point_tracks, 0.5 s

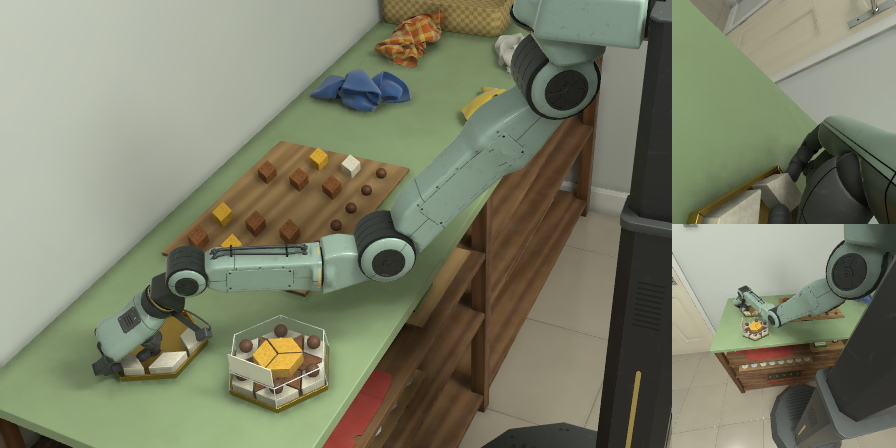R -386 259 1759, -15 52 84, -86 35 -37, 15, tips 23 32 129, 23 79 130, 8 54 76, -13 52 68. Base. Camera 1996, -8 -81 -58
0: (125.2, 335.0, 1.658)
1: (136.5, 358.4, 1.766)
2: (118.6, 366.0, 1.753)
3: (0.023, 0.032, 0.129)
4: (0.023, 0.079, 0.130)
5: (0.008, 0.054, 0.076)
6: (-0.013, 0.052, 0.068)
base: (0.000, 0.000, 0.000)

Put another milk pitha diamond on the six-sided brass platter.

0: (125.1, 336.3, 1.657)
1: (132.4, 361.3, 1.762)
2: (122.2, 365.7, 1.754)
3: (0.023, 0.035, 0.128)
4: (0.024, 0.075, 0.129)
5: (0.008, 0.053, 0.077)
